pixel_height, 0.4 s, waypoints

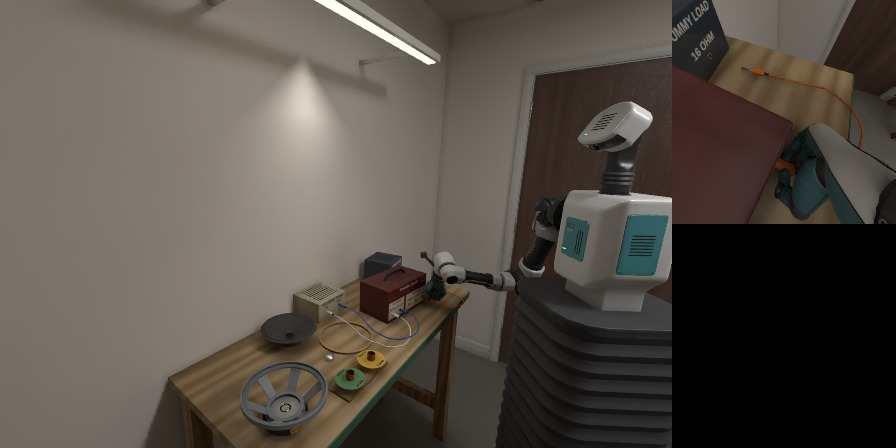R 391 620 1248, -53 85 -3, 61 41 68, 0, tips 16 36 105, 18 58 108, 7 45 63, -10 43 56, -22 41 51. Base. Camera 646, 0 22 98, 100 0 0

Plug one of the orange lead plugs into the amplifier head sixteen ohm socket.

R421298029501498501499t506522487i505476483m500501500r500500500l500500500 B500499500
